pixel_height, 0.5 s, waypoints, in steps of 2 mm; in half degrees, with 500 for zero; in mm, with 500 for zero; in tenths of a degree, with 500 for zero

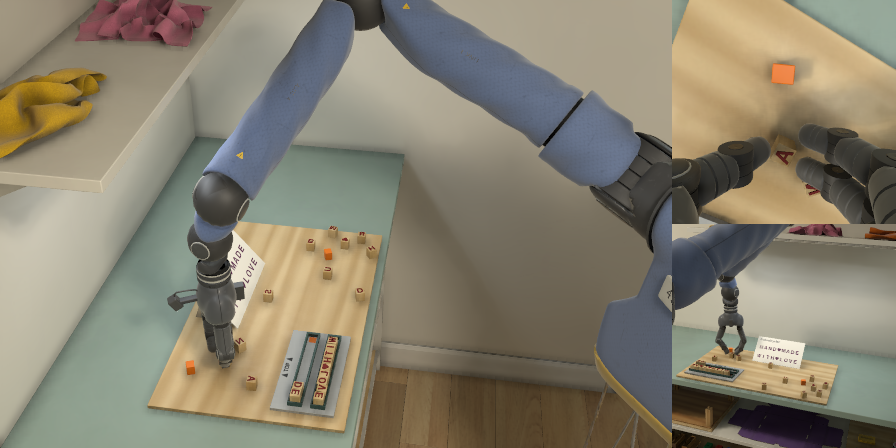R -205 1074 1142, 0 100 4, -27 -3 96, 21, tips 0 -23 177, 15 21 178, -15 21 178. Base. Camera 1920, 0 57 82, 100 -1 0

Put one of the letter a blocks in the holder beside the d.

R222353418500500500479t500507500i500493500m500492500 B500500500
